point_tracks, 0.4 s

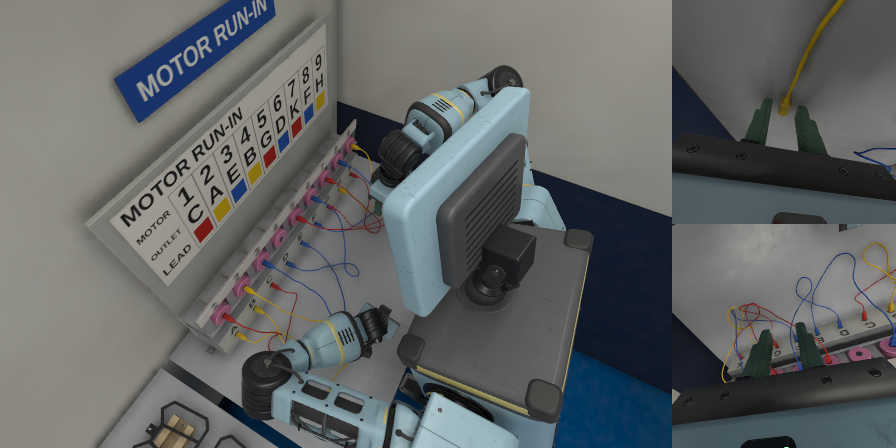R 121 -46 961, -7 51 86, -61 66 -44, 30. L 147 286 1123, 29 16 94, -81 -48 33, 30. Base. Camera 1910, -1 -57 -83
0: (390.8, 176.7, 0.858)
1: (386.7, 199.1, 0.972)
2: (376.1, 211.3, 0.950)
10: (375.9, 320.8, 1.010)
11: (376.3, 312.5, 1.132)
12: (390.3, 321.8, 1.115)
base: (0.000, 0.000, 0.000)

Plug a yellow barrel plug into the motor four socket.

10: (375.7, 321.6, 1.015)
11: (376.1, 313.2, 1.137)
12: (390.1, 322.5, 1.121)
